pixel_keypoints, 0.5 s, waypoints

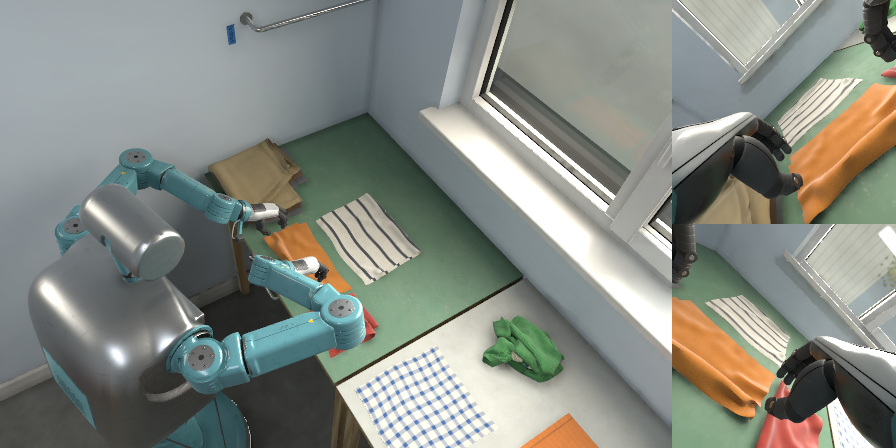R -73 161 1554, 14 54 83, 85 -50 18, 32, tips 15 23 124, 21 70 125, 4 70 125. L -187 13 1666, 18 51 84, -84 52 -13, 32, tips 15 -23 124, 21 -70 125, 4 -70 125. Base. Camera 2218, 3 -62 -78

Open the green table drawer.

R466552500465590500482574501t500500500i500500500m500500500 L381513494399541499414523488t500500500i500500500m500499500 B499500500
